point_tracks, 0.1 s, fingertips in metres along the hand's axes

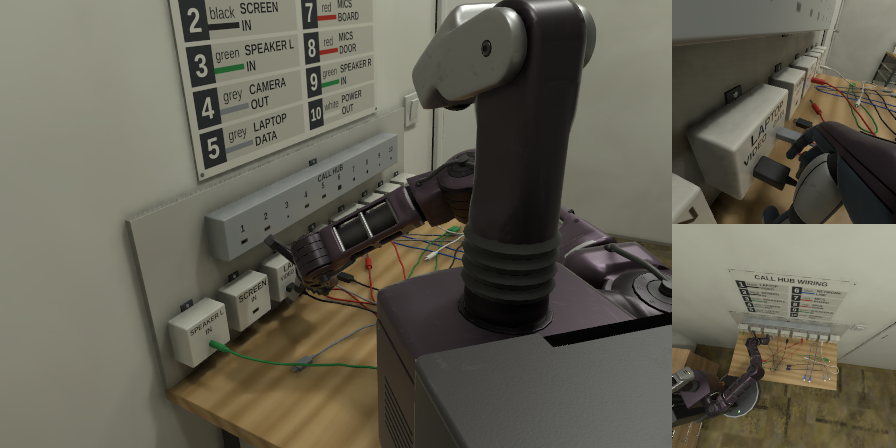R -70 132 968, -44 69 58, 51 -33 79, 36, tips 10 8 97, 12 75 100, 5 37 57, -9 35 50, -18 34 45. Base. Camera 1422, -5 -92 -40
0: (325.5, 250.6, 0.899)
1: (290.2, 298.3, 0.946)
2: (306.9, 285.5, 0.990)
3 thumb: (0.010, 0.008, 0.097)
4 index: (0.012, 0.075, 0.100)
5 middle: (0.005, 0.037, 0.057)
6 ring: (-0.009, 0.035, 0.050)
7 little: (-0.018, 0.034, 0.045)
base: (0.000, 0.000, 0.000)

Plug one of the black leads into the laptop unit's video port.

0: (338.7, 245.9, 0.880)
1: (299.3, 296.9, 0.921)
2: (321.0, 279.9, 0.979)
3 thumb: (0.013, -0.006, 0.105)
4 index: (0.013, 0.085, 0.105)
5 middle: (0.005, 0.037, 0.061)
6 ring: (-0.009, 0.034, 0.053)
7 little: (-0.018, 0.033, 0.048)
